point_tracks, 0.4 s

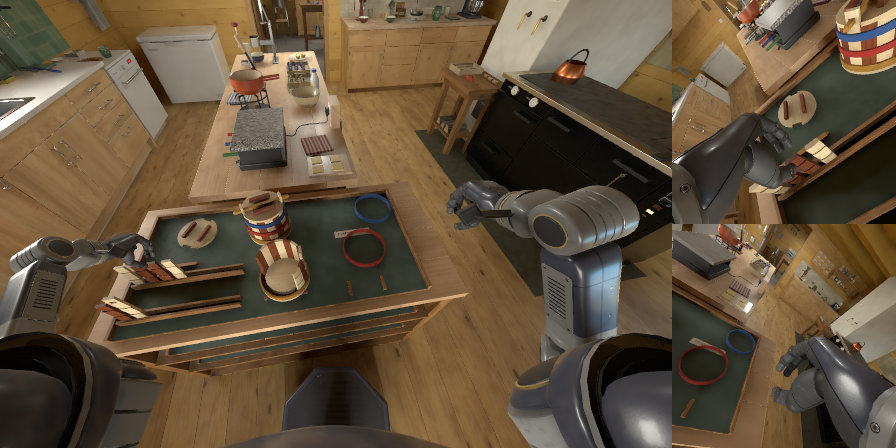R 270 -15 500, 0 44 90, 1 -90 44, 23, tips 15 28 124, 24 66 125, 7 66 125, -10 40 66, -22 39 59. L -584 108 690, 1 63 78, 8 78 -63, 23, tips 15 -28 124, 24 -65 125, 6 -66 125, -10 -40 66, -22 -39 59. Base. Head 0 52. Camera 770, 0 -62 -78
0: (489.4, 184.3, 0.392)
1: (458.1, 224.9, 0.491)
2: (453.7, 207.9, 0.509)
3: (0.015, 0.028, 0.124)
4: (0.024, 0.066, 0.125)
5: (0.007, 0.066, 0.125)
6: (-0.010, 0.040, 0.066)
7: (-0.022, 0.039, 0.059)
10: (115.3, 235.5, 0.596)
11: (142.3, 264.4, 0.676)
12: (148.5, 252.3, 0.703)
13: (0.015, -0.028, 0.124)
14: (0.024, -0.065, 0.125)
15: (0.006, -0.066, 0.125)
16: (-0.010, -0.040, 0.066)
17: (-0.022, -0.039, 0.059)
base: (0.000, 0.000, 0.000)
head: (0.002, 0.900)

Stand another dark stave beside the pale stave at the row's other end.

0: (489.6, 184.2, 0.392)
1: (458.3, 224.8, 0.491)
2: (453.9, 207.9, 0.509)
6: (-0.010, 0.041, 0.065)
10: (122.8, 242.2, 0.620)
11: (148.2, 269.2, 0.700)
12: (152.8, 257.5, 0.727)
15: (0.006, -0.065, 0.125)
17: (-0.021, -0.039, 0.059)
